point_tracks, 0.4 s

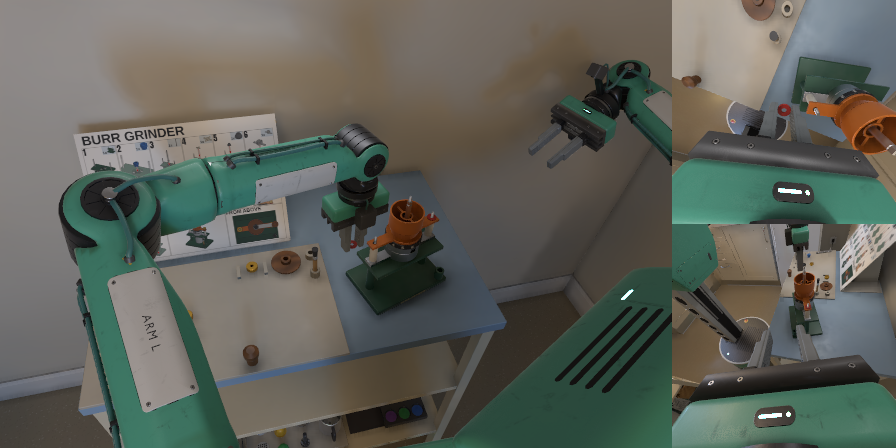R 402 -134 903, -77 64 0, -52 -63 58, 36. L 31 34 883, -3 70 71, 88 -32 36, 19. Base. Camera 841, 3 -70 -71
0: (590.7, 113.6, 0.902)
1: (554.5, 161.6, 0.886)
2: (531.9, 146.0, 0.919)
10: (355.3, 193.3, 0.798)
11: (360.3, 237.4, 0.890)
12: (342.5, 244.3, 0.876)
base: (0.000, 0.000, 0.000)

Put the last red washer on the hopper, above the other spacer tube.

0: (590.6, 113.5, 0.902)
1: (554.4, 161.5, 0.886)
2: (531.9, 145.9, 0.919)
10: (381.9, 182.1, 0.811)
11: (380.2, 227.9, 0.900)
12: (371.4, 231.4, 0.893)
